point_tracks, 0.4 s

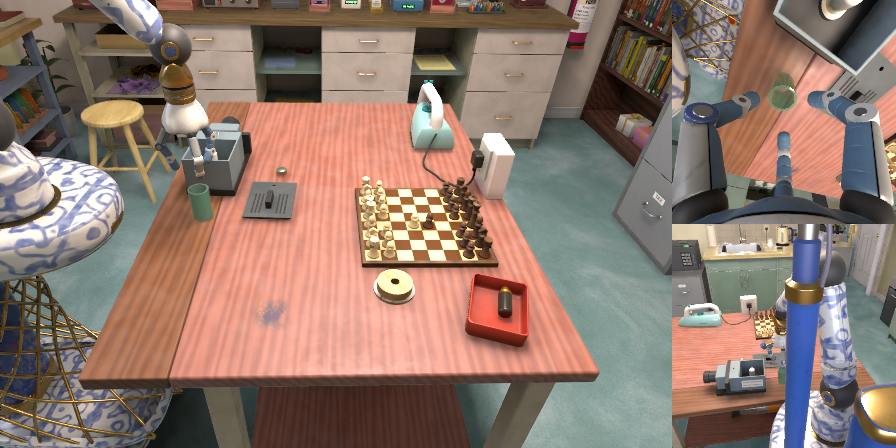R -307 -127 989, -2 79 62, 100 3 -1, 61, tips 0 -39 146, 34 19 146, -33 19 146. Base. Camera 637, 2 -79 -61
0: (182.6, 112.0, 0.915)
1: (174.0, 163.4, 0.989)
2: (211.7, 164.6, 0.989)
3: (0.000, -0.039, 0.146)
4: (0.034, 0.019, 0.146)
5: (-0.033, 0.019, 0.146)
base: (0.000, 0.000, 0.000)

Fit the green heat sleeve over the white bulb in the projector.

0: (184.5, 124.4, 0.926)
1: (175.3, 174.6, 0.999)
2: (212.7, 175.9, 0.999)
3: (0.000, -0.038, 0.146)
